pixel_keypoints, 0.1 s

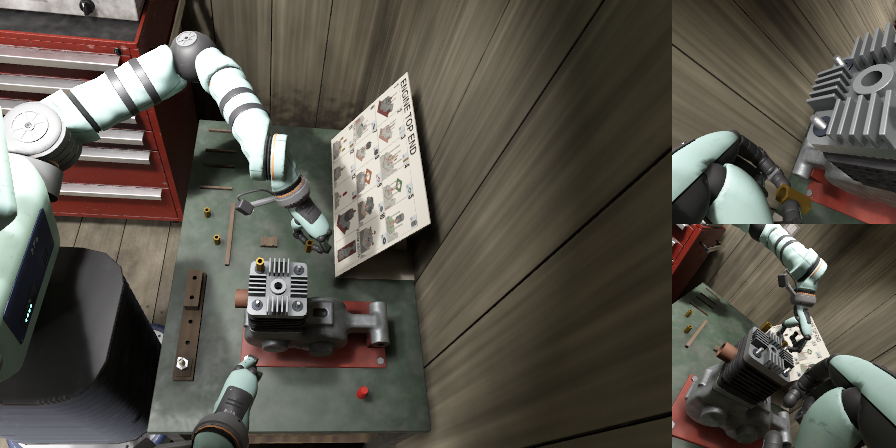R -132 239 679, -6 34 94, 37 -87 33, 14, tips 14 20 91, 14 58 92, 6 36 62. L -47 42 892, -8 54 84, -85 -48 23, 4, tips 14 -26 90, 15 -48 92, 6 -38 53. Base. Camera 1797, 13 -51 -85

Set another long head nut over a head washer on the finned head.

R395747500403763501411732499t500500500i500500500m500500500 L477466438469521444479527446t500493497i501507496m500500500 B500500500
